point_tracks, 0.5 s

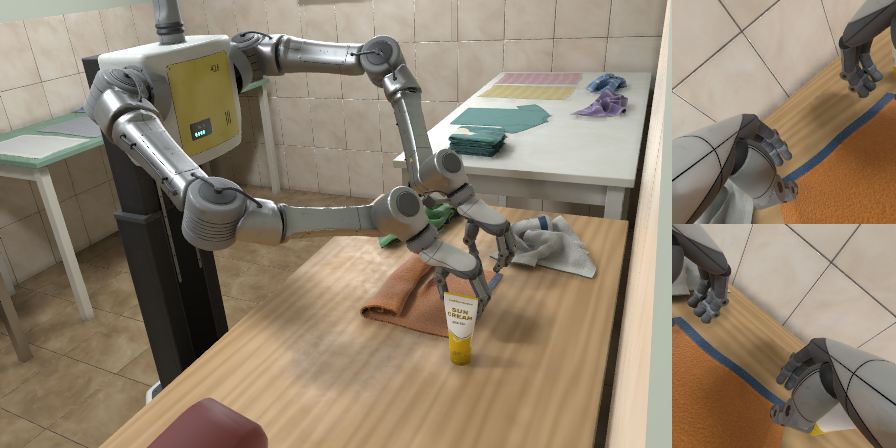R 249 158 1118, 13 91 40, 91 5 -42, 29, tips 15 28 134, 25 73 135, 7 74 135, -12 75 131. L 339 86 1260, 12 91 39, -82 -13 56, 30, tips 15 -27 134, 25 -73 136, 7 -74 135, -12 -75 132. Base. Camera 686, -9 -91 -42
0: (458.1, 248.9, 1.070)
1: (448.4, 301.5, 1.128)
2: (473.3, 304.3, 1.108)
3: (0.015, 0.028, 0.134)
4: (0.025, 0.073, 0.135)
5: (0.007, 0.074, 0.135)
6: (-0.012, 0.075, 0.131)
10: (486.2, 212.2, 1.213)
11: (476.1, 259.8, 1.274)
12: (498.0, 263.6, 1.246)
13: (0.015, -0.027, 0.134)
14: (0.025, -0.073, 0.136)
15: (0.007, -0.074, 0.135)
16: (-0.012, -0.075, 0.132)
base: (0.000, 0.000, 0.000)

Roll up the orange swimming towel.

0: (463.7, 260.0, 1.075)
1: (451.0, 311.1, 1.135)
2: (476.8, 315.0, 1.114)
3: (0.014, 0.027, 0.134)
4: (0.025, 0.074, 0.135)
10: (490.7, 222.1, 1.216)
11: (478.0, 268.2, 1.280)
12: (500.6, 273.1, 1.252)
14: (0.025, -0.075, 0.135)
15: (0.007, -0.074, 0.136)
